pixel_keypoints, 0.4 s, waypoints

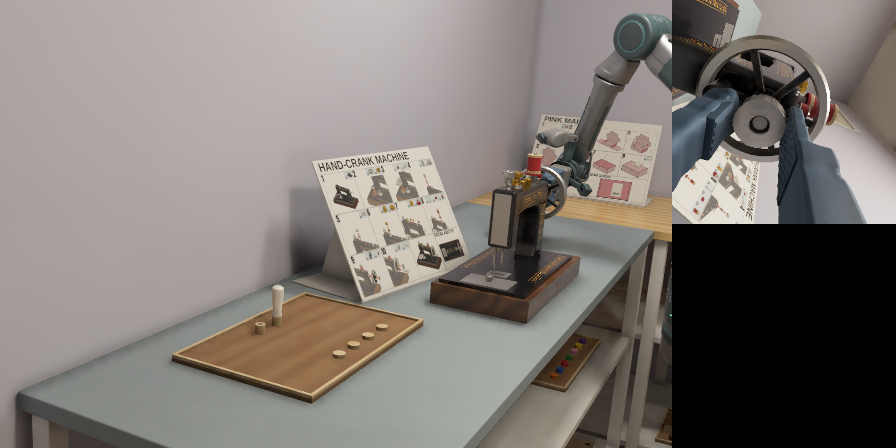R 483 -96 1884, -48 17 -86, 15 -95 -27, 38. Base. Camera 521, 5 -97 -23

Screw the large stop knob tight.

R713430504706451498693426511 B500500500
